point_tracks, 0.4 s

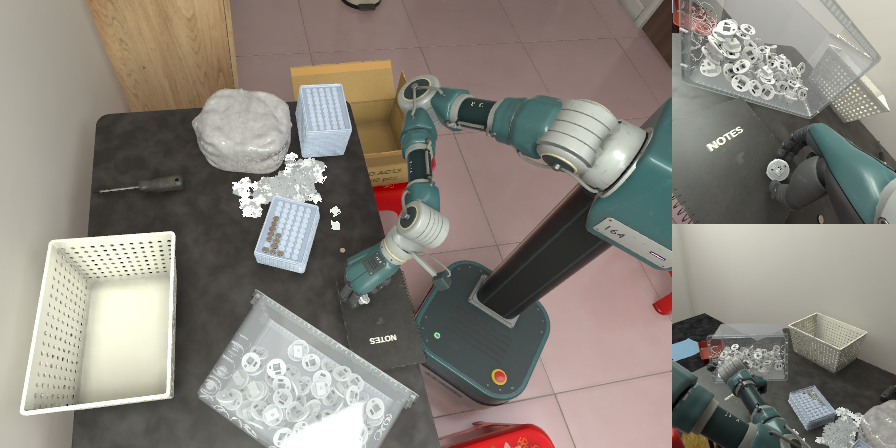R 59 147 972, -7 47 88, -87 39 -28, 33, tips 15 23 124, 24 71 125, 7 71 125, -10 40 66, -22 39 60. Camera 949, 10 -49 -87
0: (370.9, 271.2, 0.867)
1: (373.8, 287.7, 0.979)
2: (352.0, 298.8, 0.964)
3: (0.015, 0.023, 0.124)
4: (0.024, 0.071, 0.125)
5: (0.007, 0.071, 0.125)
6: (-0.010, 0.040, 0.066)
7: (-0.022, 0.039, 0.060)

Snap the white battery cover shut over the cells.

0: (369.9, 273.2, 0.878)
1: (373.1, 289.5, 0.991)
2: (351.4, 300.6, 0.976)
3: (0.015, 0.022, 0.124)
7: (-0.021, 0.039, 0.060)
